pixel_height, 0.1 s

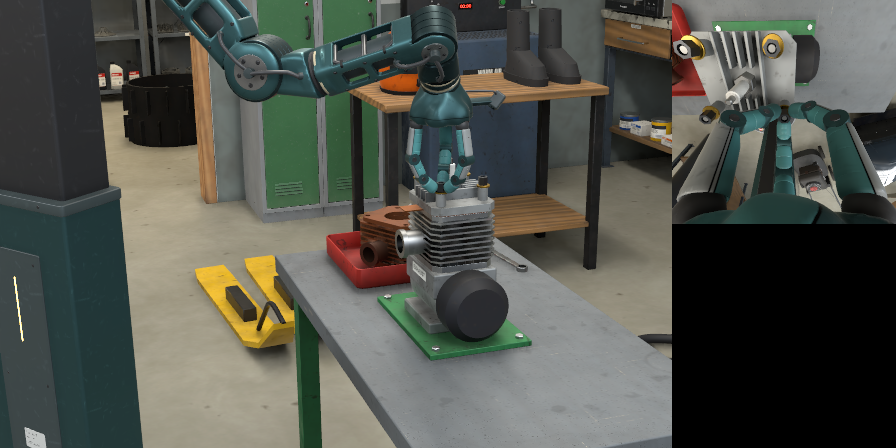R 151 407 1509, 0 100 0, -26 0 -97, 12, tips 0 -13 153, 13 8 152, -13 7 153. Base. Camera 664, -1 30 95, 100 3 0

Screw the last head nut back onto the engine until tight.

R441181257500508501488t500507495i488493493m514492491
